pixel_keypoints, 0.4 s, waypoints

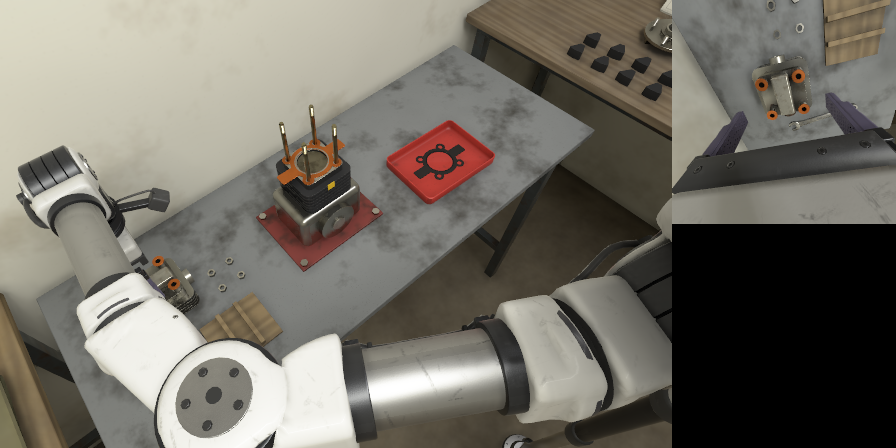R -312 71 705, 4 54 84, 63 64 -44, 110. Base. Camera 1458, -4 -55 -84

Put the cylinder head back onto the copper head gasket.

R299561636310570614344648623 B500500500
